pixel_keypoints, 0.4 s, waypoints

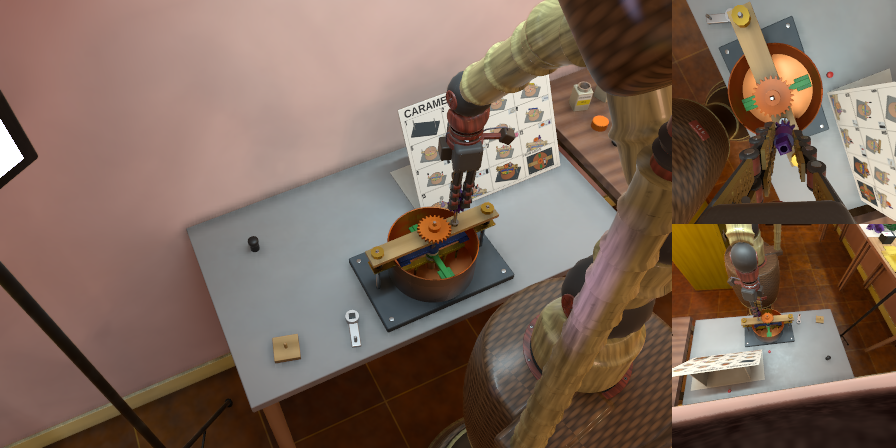R 256 -60 1307, 7 61 79, -9 -78 62, 23. Camera 2067, -7 -61 -79

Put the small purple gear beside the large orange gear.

R625401504621469506618450502
